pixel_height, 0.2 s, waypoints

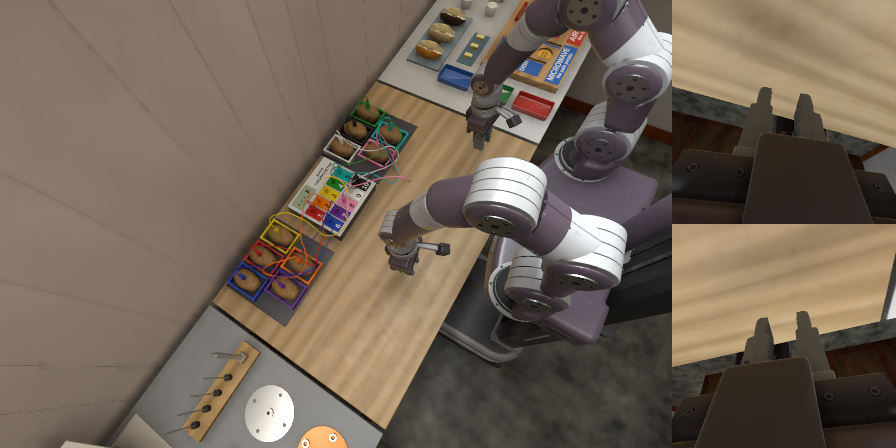R 322 903 616, 17 98 -13, 63 0 78, 25. L 88 900 251, 19 98 -8, 39 0 92, 25. Base. Camera 1017, -11 92 38, 99 12 0

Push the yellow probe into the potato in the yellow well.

done
